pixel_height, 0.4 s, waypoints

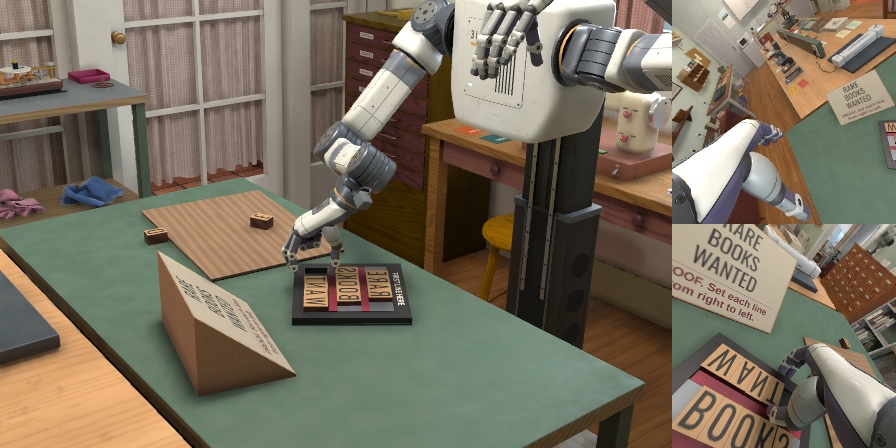R -35 695 1504, 0 100 0, -100 0 -1, 48, tips 15 15 124, 24 79 126, 7 78 125, -9 40 61, -21 39 54. L 245 244 1220, 0 100 0, 80 0 60, 96, tips 15 12 123, 21 -106 124, 4 -106 125, -13 -107 122, -28 -104 102. Base. Camera 744, 0 37 93, 100 -1 0

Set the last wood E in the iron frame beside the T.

R286229068500527500503t500499500i500502500m500502500r499500505l500500504 L508062500 B500500500
